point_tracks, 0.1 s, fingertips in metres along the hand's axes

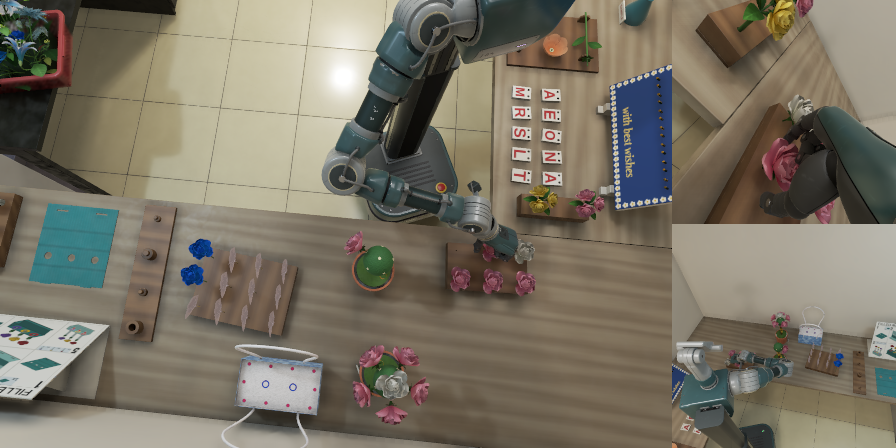R 425 71 1193, -1 51 86, 100 5 -2, 42, tips 15 8 124, 15 86 126, 6 44 74, -10 40 66, -22 39 60. Base. Camera 1238, 0 -22 -97
0: (506.3, 226.9, 1.089)
1: (479.7, 248.5, 1.193)
2: (502.7, 249.7, 1.192)
3 thumb: (0.015, 0.008, 0.124)
4 index: (0.015, 0.086, 0.126)
5 middle: (0.006, 0.044, 0.074)
6 ring: (-0.010, 0.040, 0.066)
7 little: (-0.022, 0.039, 0.060)
base: (0.000, 0.000, 0.000)

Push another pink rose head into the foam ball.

0: (505.8, 226.8, 1.091)
1: (480.2, 248.4, 1.195)
2: (501.0, 249.5, 1.194)
3 thumb: (0.015, 0.013, 0.124)
4 index: (0.015, 0.082, 0.126)
7 little: (-0.021, 0.039, 0.060)
